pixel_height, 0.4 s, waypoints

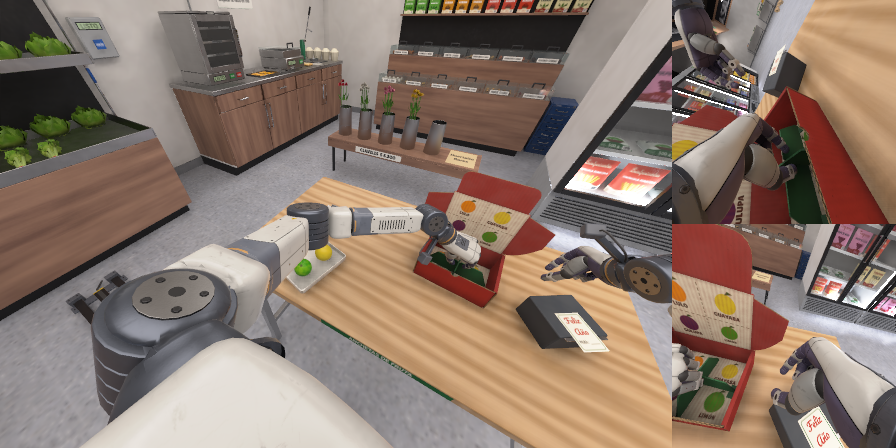R 529 463 332, -24 93 27, 72 -2 69, 14, tips 15 27 124, 15 67 125, 7 44 74, -10 40 66, -21 39 59. L 386 566 434, 29 92 26, -85 12 52, 11, tips 15 -27 125, 15 -62 126, 7 -44 65, -10 -42 58, -22 -41 52. Base. Head 43 42. Camera 631, 0 67 74, 100 0 0

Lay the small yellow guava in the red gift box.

R549270169500500500499t500499500i499499499m500500499r500501500l500500500 L453250115500500500547t501530500i500465499m500501508r500501506l501502506 B500500500
